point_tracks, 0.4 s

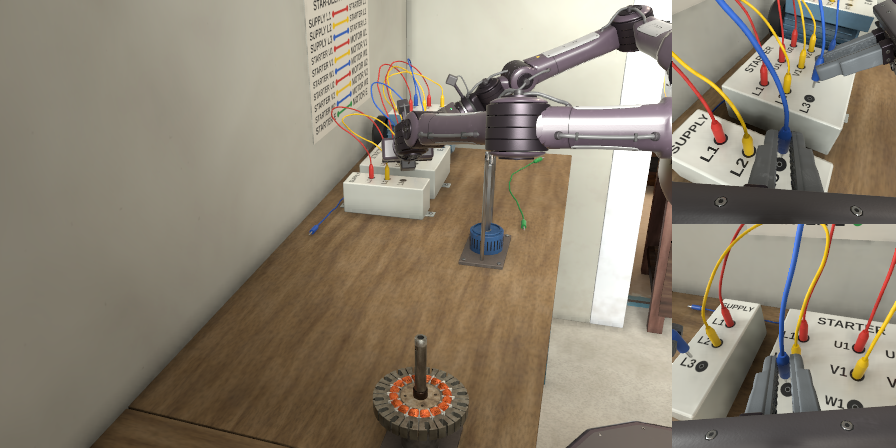R 211 -213 1648, -83 50 25, 1 -43 90, 11. L 160 -156 1538, 3 9 100, 100 -4 -3, 11. Base. Camera 667, -5 -90 -43
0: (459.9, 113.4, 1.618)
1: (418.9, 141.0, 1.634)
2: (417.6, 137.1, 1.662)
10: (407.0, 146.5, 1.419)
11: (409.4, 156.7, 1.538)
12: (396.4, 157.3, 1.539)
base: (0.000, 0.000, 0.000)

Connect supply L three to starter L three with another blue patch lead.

0: (459.3, 117.0, 1.623)
1: (418.5, 144.1, 1.643)
2: (417.6, 141.6, 1.661)
10: (406.7, 150.9, 1.424)
11: (406.9, 160.9, 1.544)
12: (398.5, 161.3, 1.544)
